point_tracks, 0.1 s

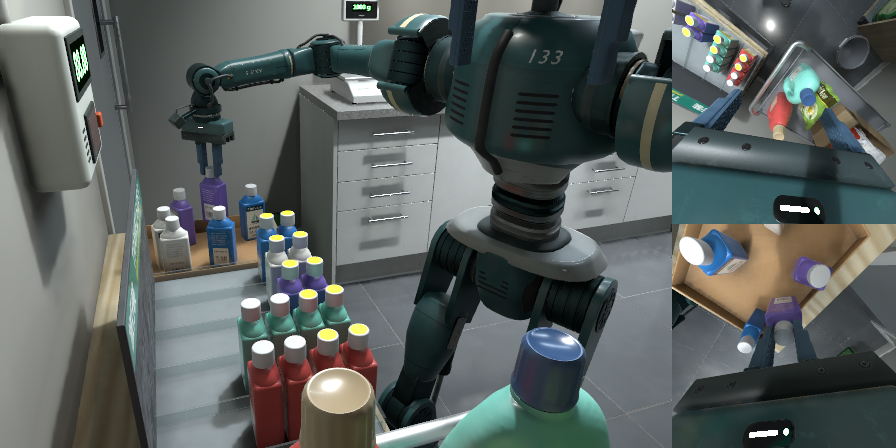R -293 -126 1191, -2 91 42, -94 -16 29, 26. L 150 -132 405, -2 91 42, 67 32 -67, 110. Base. Camera 529, 1 -91 -42
0: (205.6, 118.3, 1.140)
1: (218.6, 170.4, 1.184)
2: (201.5, 167.9, 1.197)
10: (553.4, -123.0, 0.354)
11: (607.8, 66.2, 0.361)
12: (455.9, 49.1, 0.448)
base: (0.000, 0.000, 0.000)

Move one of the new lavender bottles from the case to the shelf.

0: (205.3, 116.9, 1.139)
1: (216.9, 168.8, 1.184)
2: (203.1, 166.9, 1.195)
10: (553.4, -122.3, 0.354)
11: (607.8, 67.0, 0.361)
12: (455.8, 49.7, 0.448)
